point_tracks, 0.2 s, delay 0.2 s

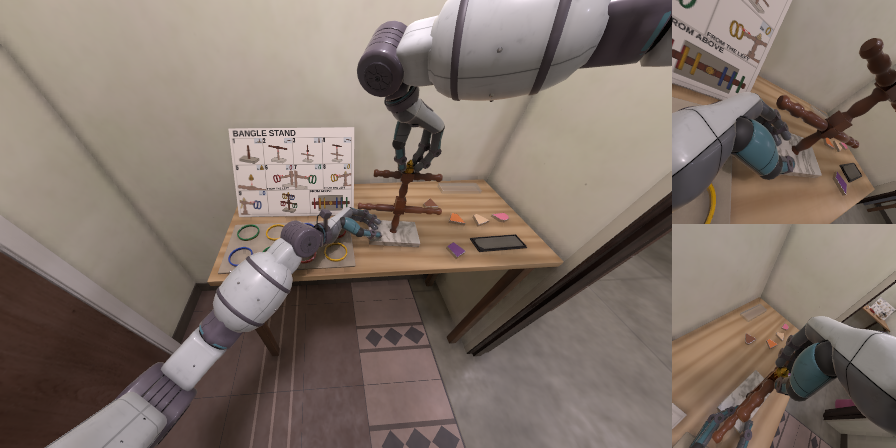R 190 -155 576, -1 72 70, 97 -16 18, 17, tips 21 39 153, 34 76 155, 9 76 153. L 124 15 715, 94 28 19, -2 60 -80, 30, tips 22 -33 153, 34 -83 155, 9 -83 154. Base. Camera 555, 0 -72 -70
0: (422.2, 113.4, 0.492)
1: (402.3, 163.6, 0.572)
2: (415.5, 162.0, 0.579)
3: (0.021, 0.039, 0.153)
4: (0.034, 0.076, 0.155)
5: (0.009, 0.076, 0.153)
10: (338.5, 216.9, 0.692)
11: (374.7, 232.8, 0.695)
12: (372.9, 223.1, 0.735)
13: (0.022, -0.033, 0.153)
14: (0.034, -0.083, 0.155)
15: (0.009, -0.083, 0.154)
base: (0.000, 0.000, 0.000)

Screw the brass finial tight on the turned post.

0: (420.6, 113.2, 0.494)
1: (404.2, 161.6, 0.581)
2: (412.8, 163.4, 0.574)
3: (0.023, 0.046, 0.152)
4: (0.033, 0.072, 0.154)
5: (0.009, 0.075, 0.153)
10: (338.6, 217.8, 0.695)
11: (374.6, 233.9, 0.697)
12: (372.7, 224.0, 0.738)
13: (0.021, -0.033, 0.154)
15: (0.008, -0.086, 0.155)
